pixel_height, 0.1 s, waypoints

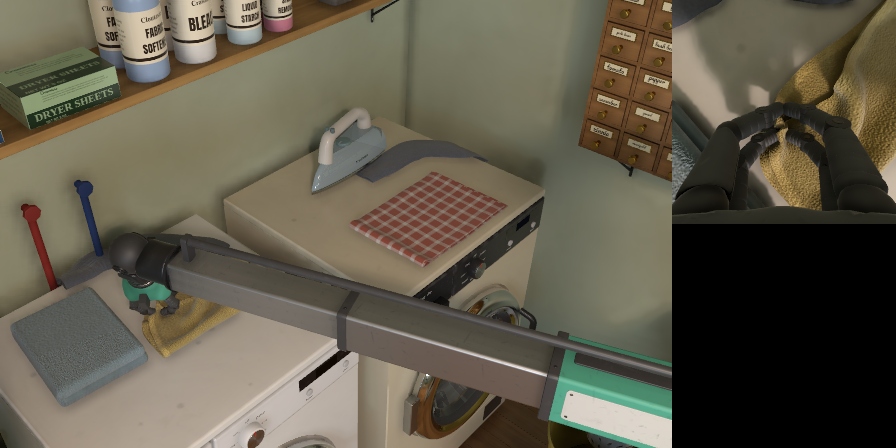R -382 1038 1113, -1 90 44, 100 0 1, 0, tips 18 -6 145, 18 6 144, -18 8 145, -18 -13 147. Camera 1062, -1 60 80, 100 2 0

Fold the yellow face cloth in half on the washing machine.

R159301026501500499500t500506502i500498502m500503502r500499500
